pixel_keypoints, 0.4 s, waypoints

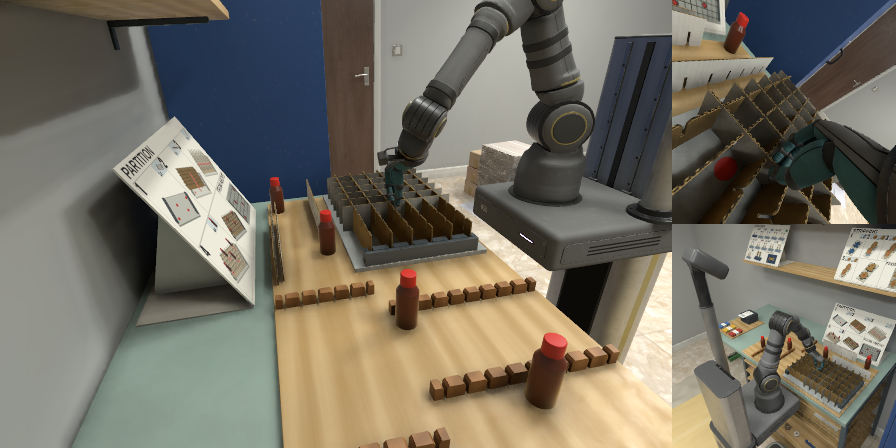R 133 -55 828, 7 91 41, -23 -38 89, 4, tips 13 30 104, 18 47 104, 3 47 104. Base. Camera 402, -5 -90 -44

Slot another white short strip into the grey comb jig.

R546350487550436485543431491t500498500i500504501m500504501 B500500500
